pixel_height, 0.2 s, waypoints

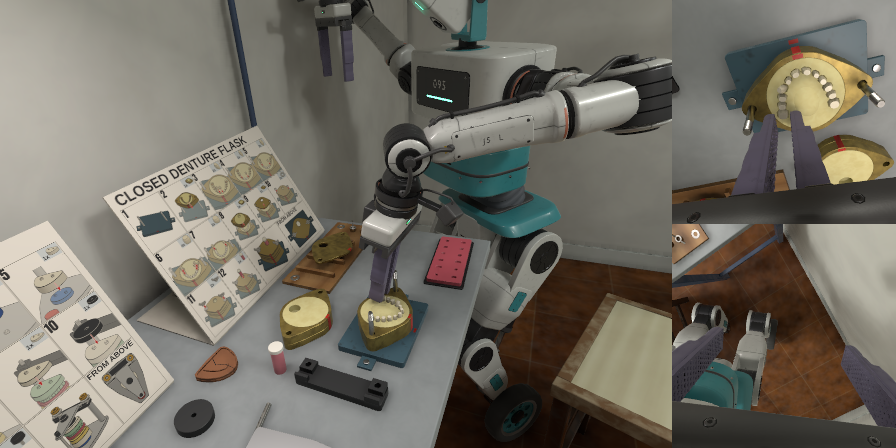R -11 161 1182, 0 100 0, -41 0 91, 128. L 35 438 583, -18 98 10, -51 0 -86, 15. Base. Camera 497, -4 46 89, 100 9 0

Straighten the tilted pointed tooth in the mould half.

R337073336 L379279083499508499500 B500500500
